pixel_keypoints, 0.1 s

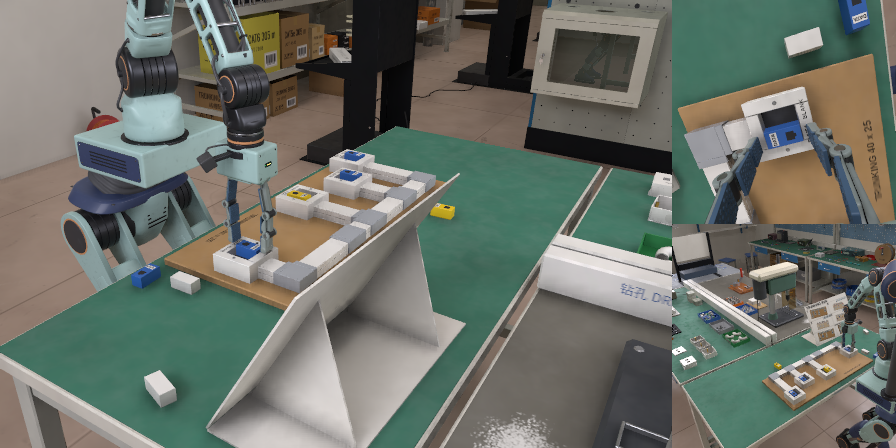R -160 22 1153, -2 90 44, -85 -25 47, 64. Base. Camera 613, 2 -89 -45

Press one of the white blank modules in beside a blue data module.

R410426494431523494395506494 B500500500
